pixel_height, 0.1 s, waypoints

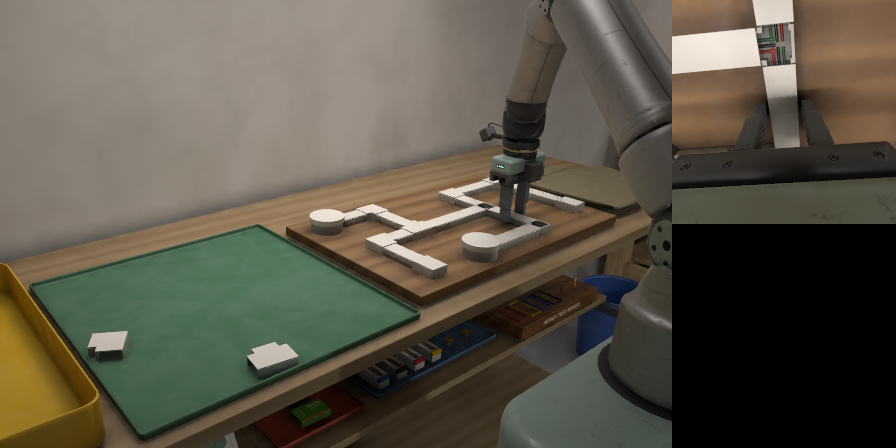R 355 435 1167, 0 100 1, 78 0 62, 38. Camera 477, 0 37 93, 100 -1 0

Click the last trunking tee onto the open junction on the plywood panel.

R511205058500500500500
